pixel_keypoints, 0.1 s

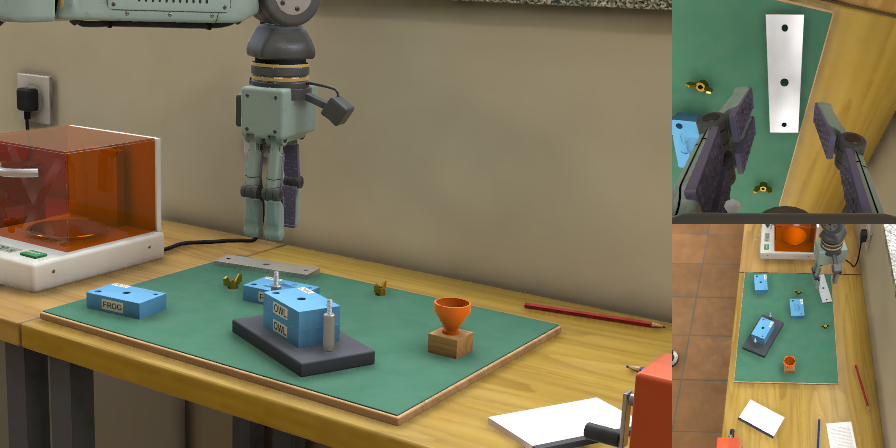R -66 -8 1255, -3 97 23, 42 -19 89, 50. Camera 346, 3 -97 -22

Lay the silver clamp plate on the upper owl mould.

R443333500426500500455483500
